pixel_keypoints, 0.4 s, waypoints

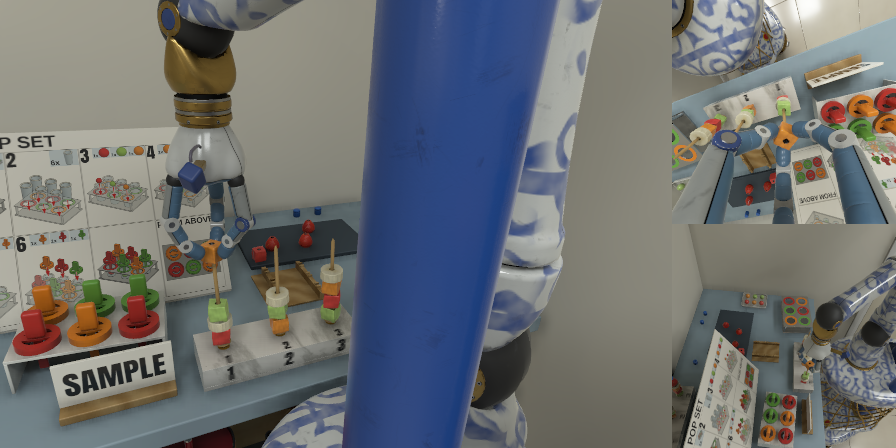R -151 25 554, -4 91 41, -91 -20 36, 20, tips 0 -15 146, 17 10 146, -17 9 146. Base. Camera 438, 5 -92 -40

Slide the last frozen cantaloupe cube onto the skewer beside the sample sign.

R376453540390588542373581532t500502499i495499498m506499498
